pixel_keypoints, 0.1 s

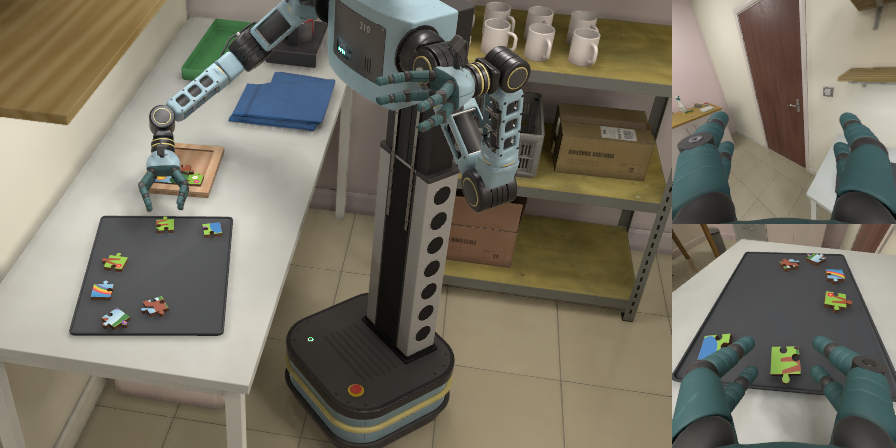R -427 -52 2218, 8 96 -28, -99 5 -13, 59, tips 19 -38 131, 19 38 131, -19 38 132, -19 -38 131. L 115 -208 1530, -87 32 -37, -48 -45 75, 112, tips 19 66 131, 19 -66 131, -19 -66 131, -19 66 131. Base. Camera 1381, 4 -80 -60

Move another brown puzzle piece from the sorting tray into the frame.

R327409496346476497311478496t500500500i500500500m500500499r500501499 L622291500546300500587339500 B500500500
